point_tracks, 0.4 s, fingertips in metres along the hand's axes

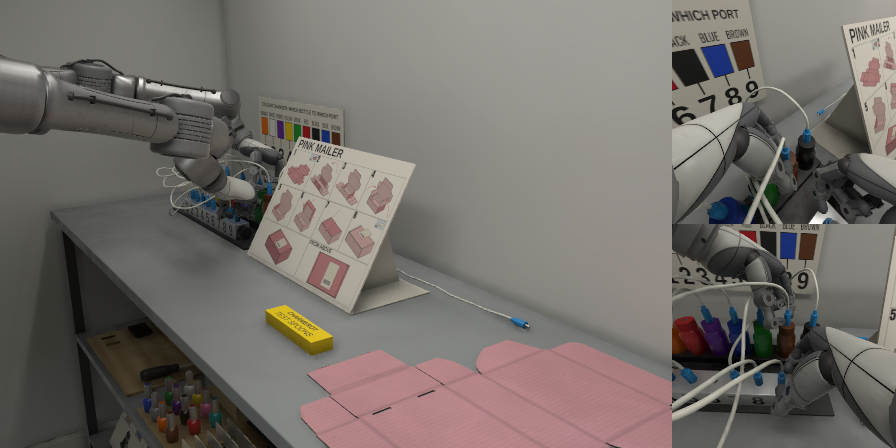R -246 -19 1694, -16 68 71, 95 -9 30, 10, tips 17 32 122, 18 70 123, 7 46 77, -11 45 68. L -169 -84 1725, 8 97 -23, -99 4 -16, 11, tips 17 -32 122, 18 -70 124, 7 -47 80, -11 -43 71. Base. Camera 1361, -1 -96 -28
0: (238.8, 180.3, 1.609)
1: (230.1, 216.0, 1.690)
2: (242.1, 214.8, 1.699)
3 thumb: (0.017, 0.032, 0.122)
4 index: (0.018, 0.070, 0.123)
5 middle: (0.007, 0.046, 0.077)
6 ring: (-0.011, 0.045, 0.068)
10: (265.8, 145.0, 1.753)
11: (262.3, 189.9, 1.723)
12: (274.3, 189.5, 1.728)
13 thumb: (0.017, -0.032, 0.122)
14 index: (0.018, -0.070, 0.124)
15 middle: (0.007, -0.047, 0.080)
16 ring: (-0.011, -0.043, 0.071)
base: (0.000, 0.000, 0.000)

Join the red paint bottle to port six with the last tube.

0: (241.0, 152.1, 1.549)
1: (231.9, 190.5, 1.630)
2: (244.2, 189.4, 1.639)
5 middle: (0.007, 0.047, 0.079)
6 ring: (-0.011, 0.044, 0.070)
10: (265.1, 129.5, 1.759)
11: (261.6, 174.0, 1.729)
12: (273.7, 173.7, 1.734)
15 middle: (0.007, -0.047, 0.081)
16 ring: (-0.011, -0.043, 0.072)
